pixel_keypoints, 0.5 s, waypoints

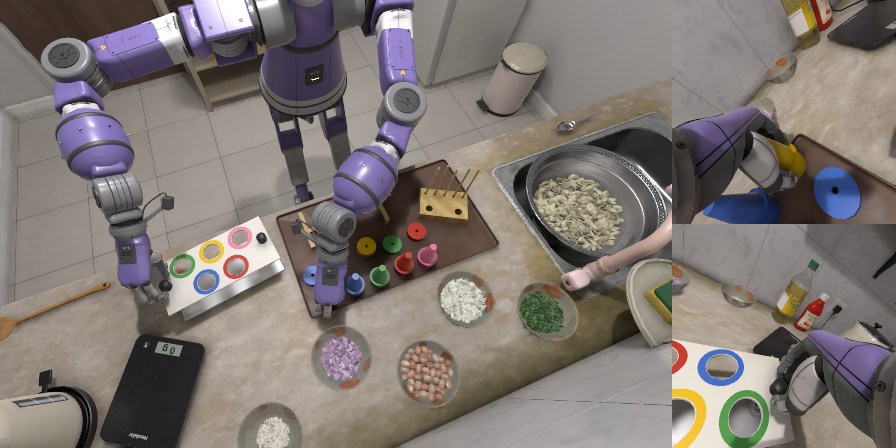R -384 132 762, 7 53 84, 3 85 -53, 33, tips 14 23 124, 24 71 126, 6 71 125, -10 40 66. L -24 173 823, 2 44 90, 8 -90 43, 33, tips 15 -22 124, 24 -70 125, 6 -70 125, -10 -43 56. Base. Camera 855, -2 -44 -90

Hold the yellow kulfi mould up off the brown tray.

R326533477355546492351598471t500484500i500515500m500515500r500500500 L508567434494573439495597450t503471491i498516496m499516495r500500500 B500500500
